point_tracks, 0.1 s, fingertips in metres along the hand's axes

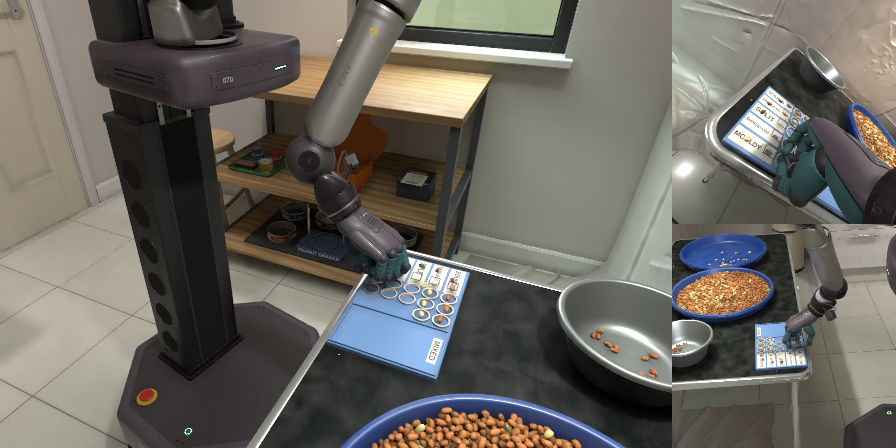R 73 94 771, 1 87 50, 92 19 -35, 4, tips 17 32 107, 18 58 108, 7 44 69, -10 41 61, -22 40 56. Base. Camera 486, 1 -86 -51
0: (380.8, 216.9, 0.711)
1: (371.3, 276.9, 0.775)
2: (384.7, 280.1, 0.767)
3 thumb: (0.017, 0.032, 0.107)
4 index: (0.018, 0.058, 0.108)
5 middle: (0.007, 0.044, 0.069)
6 ring: (-0.010, 0.041, 0.061)
7 little: (-0.022, 0.040, 0.056)
base: (0.000, 0.000, 0.000)

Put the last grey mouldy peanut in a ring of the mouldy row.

0: (388.5, 209.8, 0.709)
1: (377.4, 270.5, 0.773)
2: (391.9, 273.2, 0.766)
3 thumb: (0.017, 0.032, 0.106)
4 index: (0.018, 0.062, 0.108)
5 middle: (0.007, 0.043, 0.071)
6 ring: (-0.010, 0.041, 0.063)
7 little: (-0.022, 0.040, 0.058)
